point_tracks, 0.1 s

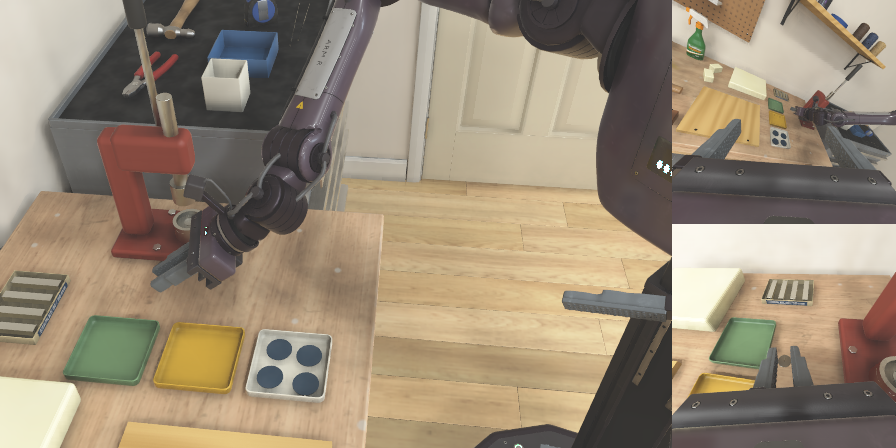R -248 75 952, -81 48 33, -10 -67 73, 16. L 180 117 515, -88 -7 48, 26 -91 34, 110. Camera 766, 0 -74 -68
0: (224.8, 235.3, 0.913)
1: (160.1, 284.9, 0.939)
2: (162.4, 266.3, 0.966)
10: (750.2, 406.3, 0.458)
11: (579.2, 295.5, 0.537)
12: (555.6, 461.1, 0.493)

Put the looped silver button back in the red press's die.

0: (246.0, 216.0, 0.934)
1: (181.8, 259.7, 0.968)
2: (185.9, 242.8, 0.994)
10: (749.8, 406.7, 0.458)
11: (578.9, 295.8, 0.537)
12: (555.2, 461.5, 0.493)
